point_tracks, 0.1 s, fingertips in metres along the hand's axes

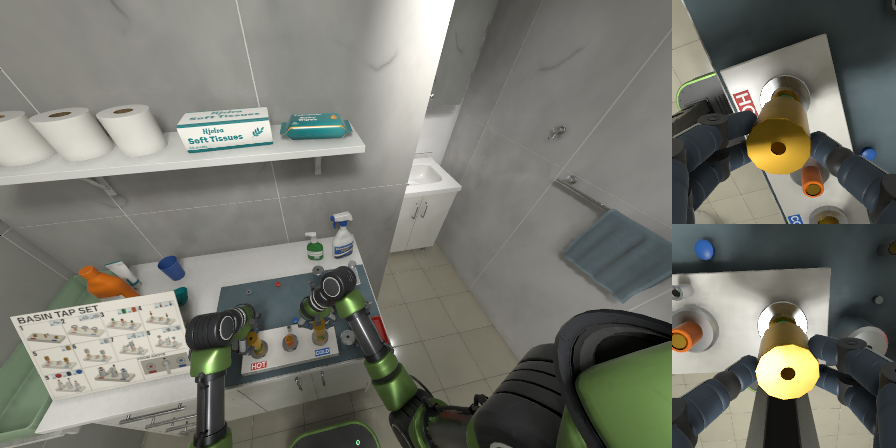R -57 325 725, 2 72 70, 97 -18 16, 32, tips 0 -24 145, 12 24 146, -12 25 146. L -261 354 696, -1 74 67, 22 -65 73, 32, tips 0 24 144, 12 -26 146, -12 -26 147. Base. Camera 1792, 0 -73 -69
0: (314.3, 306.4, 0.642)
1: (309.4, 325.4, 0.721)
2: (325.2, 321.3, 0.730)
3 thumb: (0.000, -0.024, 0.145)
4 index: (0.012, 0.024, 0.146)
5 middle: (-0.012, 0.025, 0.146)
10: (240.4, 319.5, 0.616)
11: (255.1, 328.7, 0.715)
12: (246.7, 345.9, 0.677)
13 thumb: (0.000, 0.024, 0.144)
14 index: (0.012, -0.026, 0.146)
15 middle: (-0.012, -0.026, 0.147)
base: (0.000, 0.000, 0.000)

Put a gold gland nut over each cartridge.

0: (313.3, 307.0, 0.642)
1: (311.5, 325.4, 0.723)
2: (322.8, 322.4, 0.729)
3 thumb: (0.000, -0.004, 0.138)
4 index: (0.012, 0.008, 0.141)
5 middle: (-0.012, 0.009, 0.142)
10: (241.3, 318.5, 0.619)
11: (254.4, 330.8, 0.712)
12: (248.3, 343.1, 0.684)
13 thumb: (0.000, 0.005, 0.137)
14 index: (0.012, -0.008, 0.140)
15 middle: (-0.012, -0.008, 0.141)
